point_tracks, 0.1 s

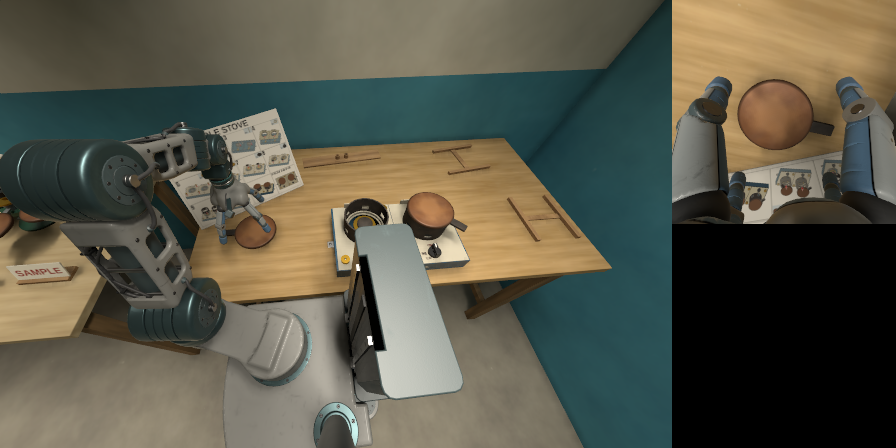R -302 -20 751, 0 58 81, -90 -36 26, 160, tips 0 -93 158, 93 0 158, 0 93 158, -93 0 158. Base. Head -96 55. Camera 708, 0 -57 -82
0: (228.3, 191.0, 0.654)
1: (264.9, 226.8, 0.728)
2: (220.7, 207.3, 0.774)
3: (0.000, -0.093, 0.158)
4: (0.093, 0.000, 0.158)
5: (0.000, 0.093, 0.158)
6: (-0.093, 0.000, 0.158)
base: (0.000, 0.000, 0.000)
head: (-1.671, 0.959)

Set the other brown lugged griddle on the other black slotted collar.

0: (238.4, 199.3, 0.695)
1: (270.4, 234.1, 0.766)
2: (231.4, 211.5, 0.821)
